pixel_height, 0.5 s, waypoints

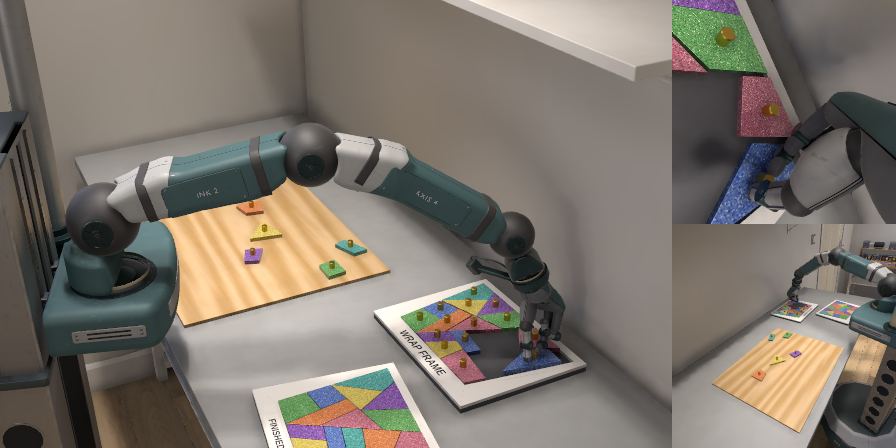R 314 955 1323, -9 92 -39, 77 31 55, 5, tips 21 21 125, 20 43 117, 5 40 64. Base. Camera 985, -2 46 89, 100 4 0

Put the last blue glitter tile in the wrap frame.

R551350031500500500495t500504499i499498498m500500500 B500500500
